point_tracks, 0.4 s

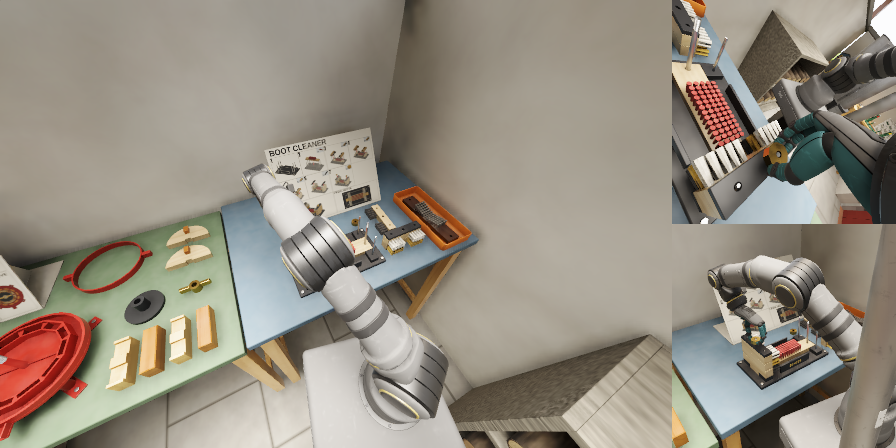R -106 68 642, 0 67 74, 70 53 -48, 22, tips 9 21 104, 20 55 105, 4 55 105. Base. Camera 658, 0 -68 -74
0: (292.5, 217.7, 0.554)
1: (293.7, 242.5, 0.652)
2: (302.8, 251.0, 0.632)
3: (0.009, 0.021, 0.104)
4: (0.020, 0.055, 0.105)
5: (0.004, 0.055, 0.105)
base: (0.000, 0.000, 0.000)

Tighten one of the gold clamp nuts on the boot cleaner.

0: (292.7, 217.7, 0.554)
1: (293.4, 241.9, 0.654)
2: (303.4, 251.6, 0.631)
3: (0.009, 0.018, 0.105)
4: (0.020, 0.058, 0.106)
5: (0.004, 0.058, 0.105)
